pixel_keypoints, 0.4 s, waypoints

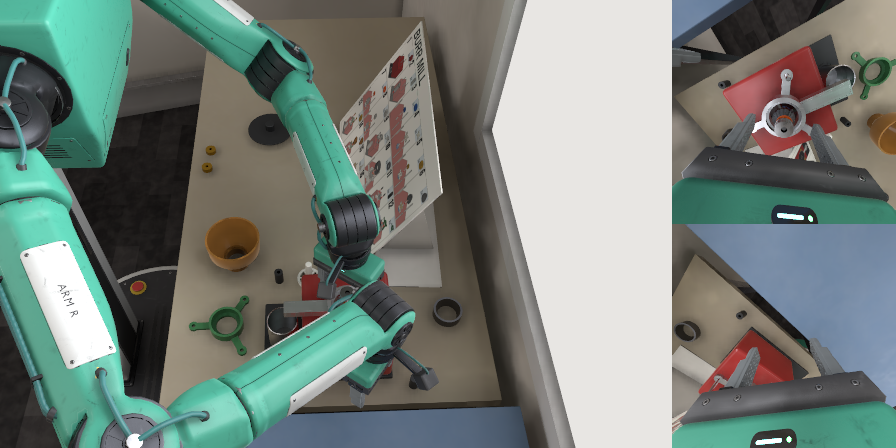R 58 249 1025, -1 61 79, -56 65 -51, 74. L 20 122 1122, -1 61 79, -83 -44 33, 82. Base. Camera 1887, 0 -61 -79

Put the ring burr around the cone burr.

R578619562591650550550697564 L489504495476549492500583497 B500500500
